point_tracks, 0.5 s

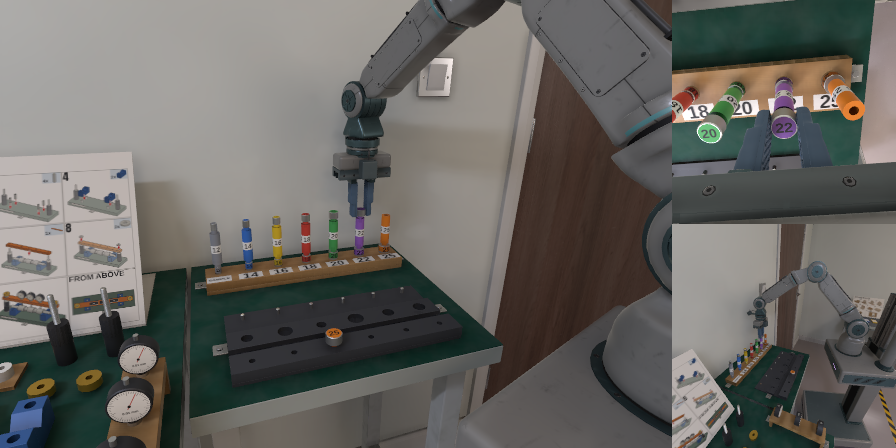R 52 -30 850, -1 94 35, 95 -10 30, 20. Base. Camera 392, 1 -94 -35
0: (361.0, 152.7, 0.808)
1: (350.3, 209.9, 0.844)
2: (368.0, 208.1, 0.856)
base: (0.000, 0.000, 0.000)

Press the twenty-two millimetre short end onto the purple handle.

0: (361.1, 153.2, 0.808)
1: (345.5, 210.8, 0.841)
2: (372.8, 208.1, 0.859)
